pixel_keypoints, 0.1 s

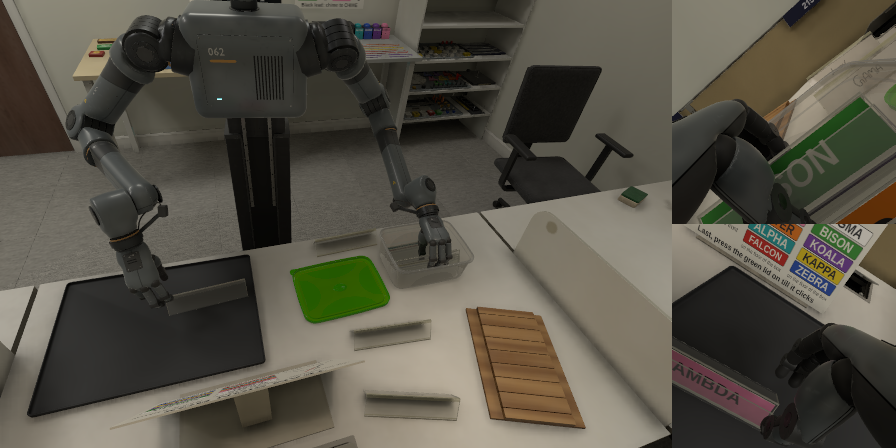R -414 152 869, 4 54 84, 32 79 -53, 43, tips 17 17 124, 26 76 125, 6 77 124, -13 40 66. L 271 114 1030, 5 95 31, -24 -29 93, 45, tips 18 7 123, 24 -55 122, 6 -54 120, -13 -53 117. Base. Camera 814, 7 -73 -68

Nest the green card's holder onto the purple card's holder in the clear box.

R304559500328578498329608502t500500500i500500500m500500500r500501500 L595499500587551504600566496t499500500i500497500m500498500r500498500 B500500500
